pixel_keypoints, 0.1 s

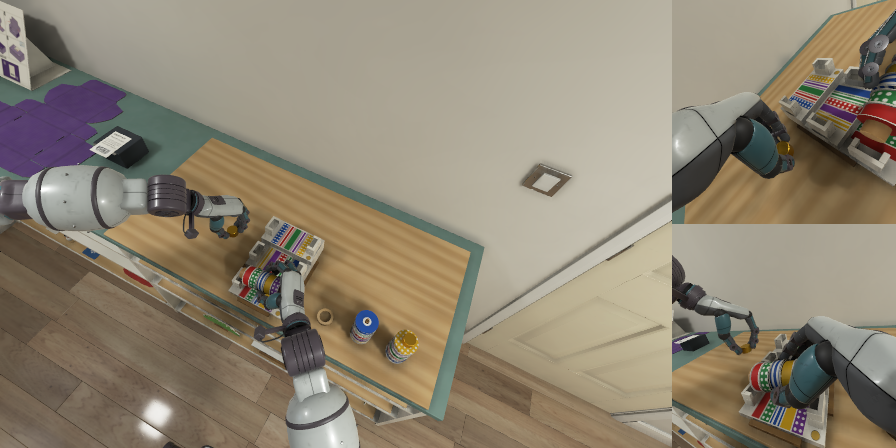R -188 159 882, -67 -3 74, 38 -87 31, 52, tips 21 20 153, 30 93 155, 6 93 155. L -312 18 967, -10 56 82, -77 48 -42, 25, tips 21 -35 153, 30 -80 154, 6 -80 155. Base. Camera 944, 10 -56 -82

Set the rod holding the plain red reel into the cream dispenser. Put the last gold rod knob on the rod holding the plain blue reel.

R454600518422599513433571508t501510499i500495499m500495499 L389472500392511503401504497t501494499i500504499m500502499 B500500500
